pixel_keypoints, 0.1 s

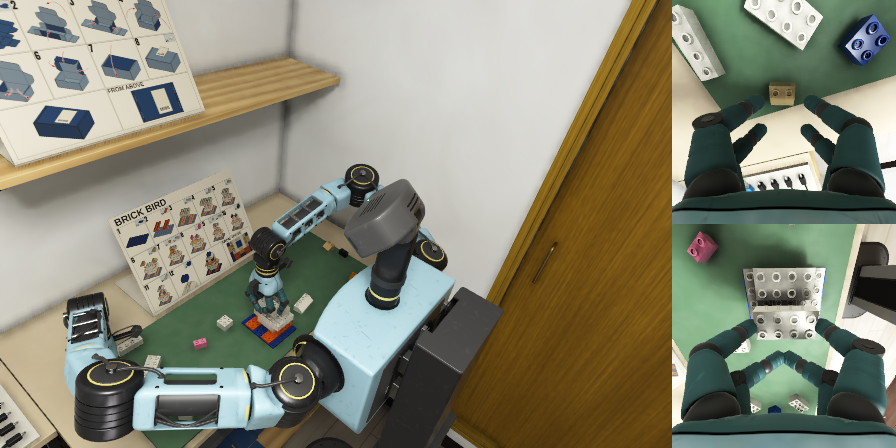R -194 224 1199, -14 79 59, 77 46 -43, 56, tips 19 -34 131, 19 39 131, -19 5 124, -19 -6 124. L -538 353 1035, -14 79 59, 54 56 -63, 40, tips 18 28 131, 19 -28 131, -19 -28 131, -19 28 131. Base. Camera 1027, 14 -79 -59

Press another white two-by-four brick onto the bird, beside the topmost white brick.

R429575504421613501436632506t500531491i500453483m500488493r500512493 L262674500275739498269706502t500500500i500500500m500501500r500500500 B500500500
